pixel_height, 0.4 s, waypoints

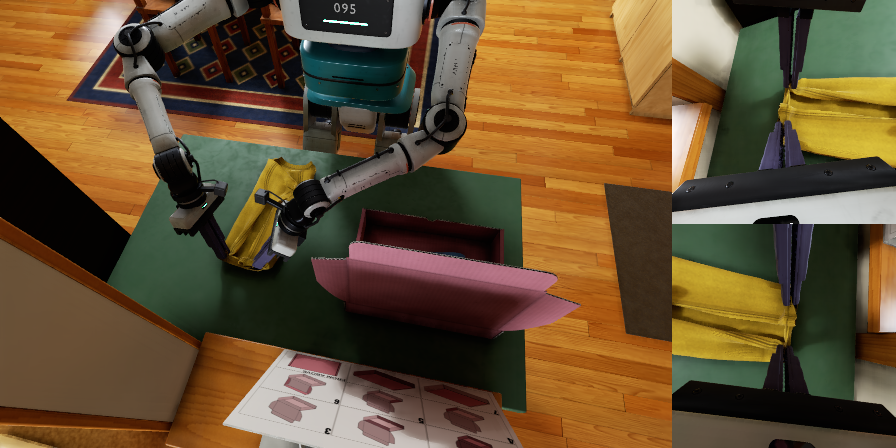R -324 859 407, 15 93 -32, -33 -26 -91, 4. L -228 856 377, -57 80 -16, 3 22 97, 5. Base. Camera 903, -4 87 49, 100 5 0

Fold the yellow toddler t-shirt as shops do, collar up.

R218236084500500500497 L255246087500499500495 B500500500
